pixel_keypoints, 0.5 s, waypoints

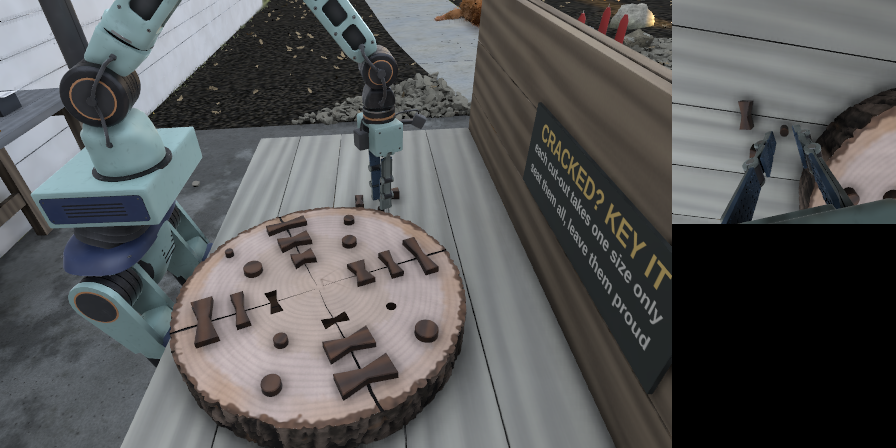R 101 -64 949, 9 80 59, 35 53 -77, 32. Base. Camera 574, -8 -80 -59

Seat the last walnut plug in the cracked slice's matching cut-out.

R542396513539460511549476512 B500500500
